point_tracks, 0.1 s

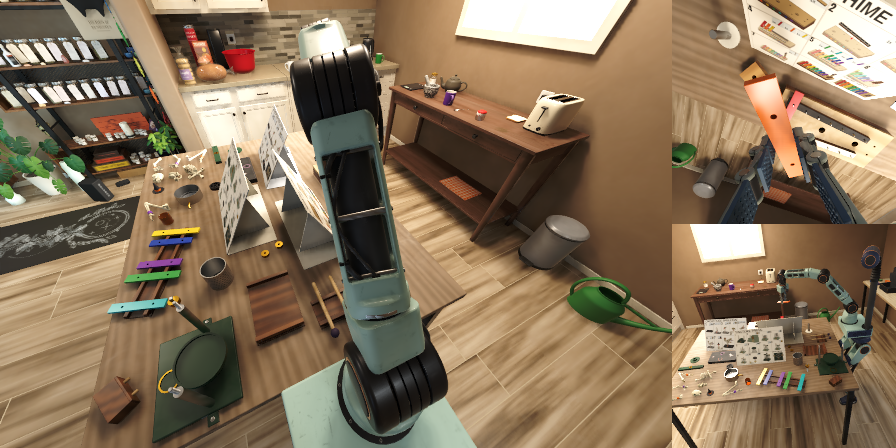R 24 -250 722, 22 57 79, -89 -22 41, 27. Base. Camera 1494, 0 -70 -71
0: (334.0, 109.5, 0.627)
1: (349.1, 146.1, 0.713)
2: (336.0, 145.0, 0.732)
base: (0.000, 0.000, 0.000)

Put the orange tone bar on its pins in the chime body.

0: (339.0, 113.8, 0.674)
1: (350.3, 146.7, 0.765)
2: (345.4, 145.9, 0.775)
